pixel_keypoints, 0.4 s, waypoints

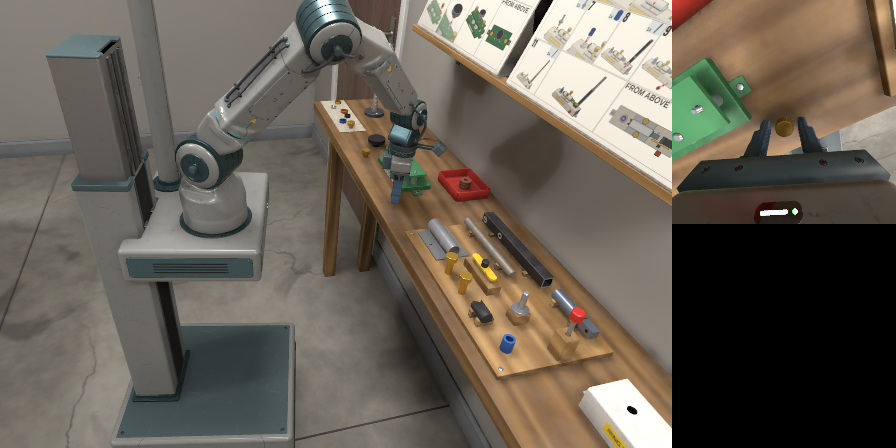R 156 -77 1252, -6 82 57, -13 56 -82, 39. Base. Camera 679, 6 -81 -58

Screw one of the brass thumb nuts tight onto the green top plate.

R565391498559448490559457506
